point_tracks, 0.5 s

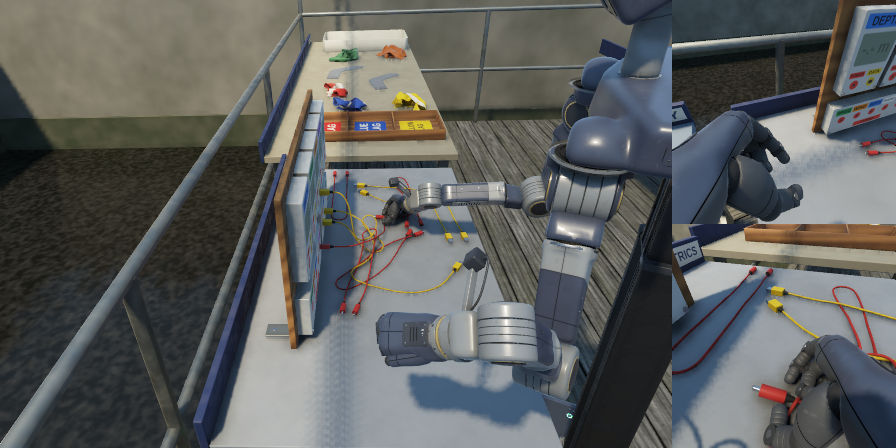R 153 -16 1555, -56 66 51, 9 -56 82, 14, tips 18 26 106, 17 67 108, 6 43 75, -10 40 66, -21 39 59. L 107 181 774, 7 34 94, 99 6 -10, 15, tips 15 -26 124, 15 -68 126, 7 -43 74, -10 -40 66, -22 -39 59. Base. Camera 809, -3 -85 -53
0: (404.5, 192.9, 1.494)
1: (381.5, 221.1, 1.541)
2: (381.6, 215.4, 1.569)
3: (0.018, 0.026, 0.106)
4: (0.017, 0.067, 0.108)
5: (0.006, 0.043, 0.075)
6: (-0.010, 0.040, 0.066)
7: (-0.021, 0.039, 0.059)
10: (405.3, 322.9, 0.662)
11: (411.0, 334.5, 0.773)
12: (389.8, 332.7, 0.776)
13: (0.015, -0.026, 0.124)
14: (0.015, -0.068, 0.126)
15: (0.007, -0.043, 0.074)
16: (-0.010, -0.040, 0.066)
17: (-0.022, -0.039, 0.059)
base: (0.000, 0.000, 0.000)

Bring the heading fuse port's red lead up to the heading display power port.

0: (404.5, 193.9, 1.496)
1: (381.5, 221.5, 1.545)
2: (381.6, 216.8, 1.568)
3: (0.017, 0.031, 0.107)
4: (0.018, 0.063, 0.108)
7: (-0.022, 0.039, 0.060)
10: (404.9, 322.6, 0.663)
11: (410.8, 334.3, 0.773)
12: (389.4, 332.5, 0.777)
13: (0.015, -0.026, 0.125)
14: (0.015, -0.067, 0.126)
17: (-0.021, -0.040, 0.058)
